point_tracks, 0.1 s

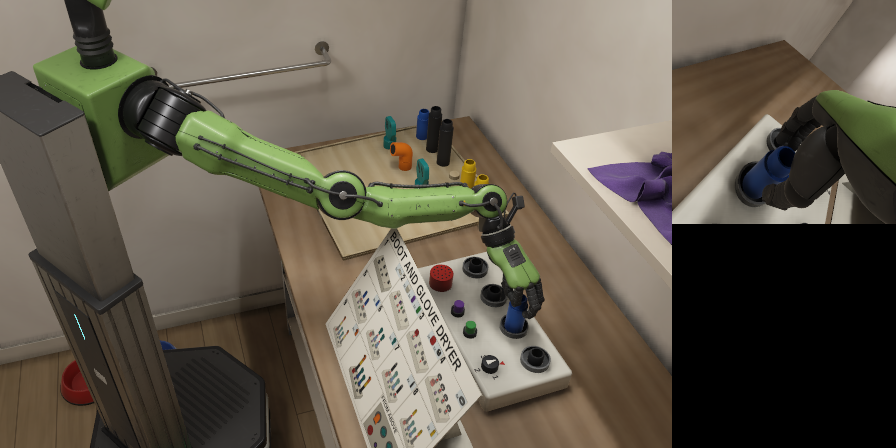R 371 156 1387, 9 77 63, 46 53 -71, 49, tips 15 14 124, 24 79 126, 6 79 125, -10 40 65. Base. Camera 1187, -2 -75 -67
0: (523.2, 256.1, 1.311)
1: (507.1, 289.5, 1.411)
2: (529.4, 310.5, 1.362)
3: (0.015, 0.014, 0.124)
4: (0.024, 0.079, 0.126)
5: (0.006, 0.079, 0.125)
6: (-0.010, 0.040, 0.065)
base: (0.000, 0.000, 0.000)

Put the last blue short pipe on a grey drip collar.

0: (527.1, 243.8, 1.291)
1: (510.1, 279.6, 1.391)
2: (533.7, 300.2, 1.340)
3: (0.015, 0.013, 0.124)
4: (0.024, 0.080, 0.126)
5: (0.006, 0.080, 0.125)
